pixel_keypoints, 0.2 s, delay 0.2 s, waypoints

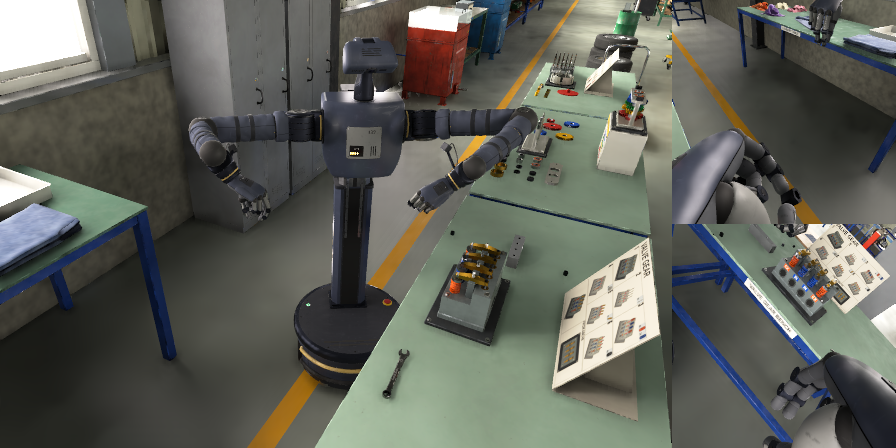R -242 -27 1432, -3 85 53, 99 11 -13, 24, tips 15 27 124, 23 66 126, 7 66 126, -10 40 66, -21 39 59. L 248 -64 1545, -45 43 78, 71 -35 61, 4, tips 17 -31 106, 19 -55 109, 7 -44 67, -10 -42 60, -21 -40 54. Base. Camera 1823, 3 -85 -53

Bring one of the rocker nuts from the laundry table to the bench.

R417432499414485499425486500t500500500i501500500m500500500r500500500l500501500 L598442500577468498574470502t500499499i500503498m500500500r500500499l500500499 B525501570
